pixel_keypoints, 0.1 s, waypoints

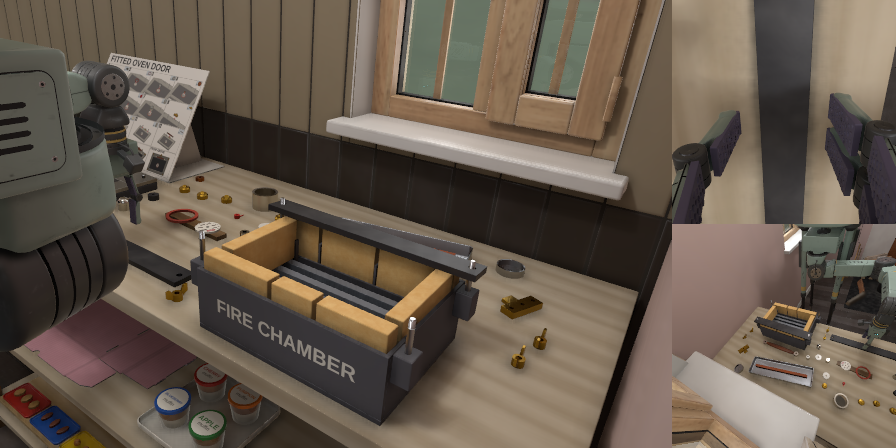R -401 -6 946, -6 91 41, -58 30 -75, 62. Base. Camera 463, 6 -91 -41

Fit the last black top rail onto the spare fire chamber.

R276429516 B500500500
